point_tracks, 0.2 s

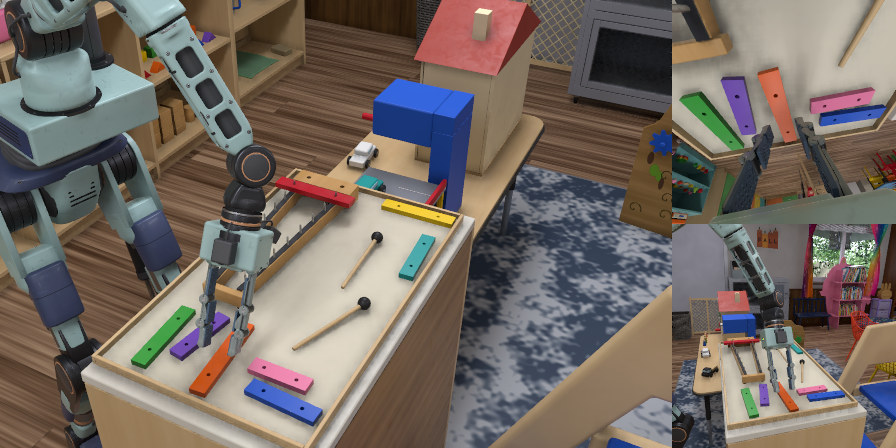R -183 180 1186, -19 97 15, 93 22 -30, 41. Camera 888, 0 -81 -58
0: (232.4, 263.5, 1.168)
1: (203.1, 331.0, 1.195)
2: (236.9, 341.3, 1.177)

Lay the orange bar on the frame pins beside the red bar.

0: (233.7, 270.1, 1.175)
1: (204.7, 337.1, 1.202)
2: (238.3, 347.4, 1.183)
